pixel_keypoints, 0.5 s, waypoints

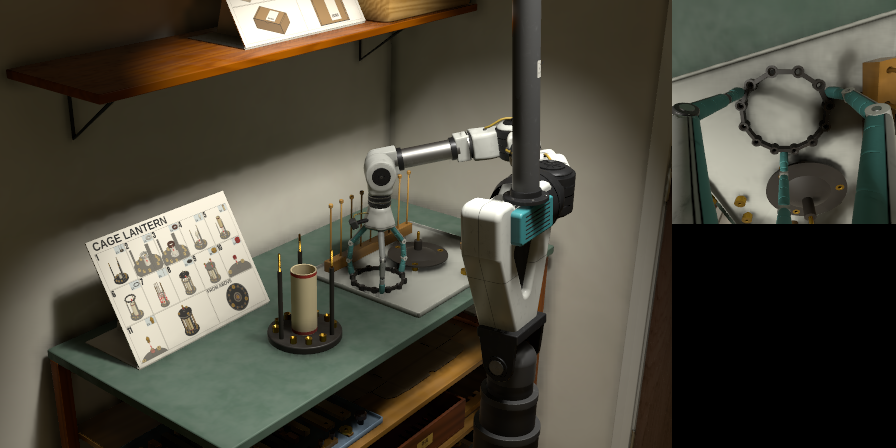R 111 138 2503, 0 92 38, -8 -38 92, 136, tips 0 -73 199, 65 37 200, -65 37 199. Base. Camera 1108, 0 -92 -38

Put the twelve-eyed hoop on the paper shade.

R541498493544579497537546490t500512501i486492502m514492502 B500500500
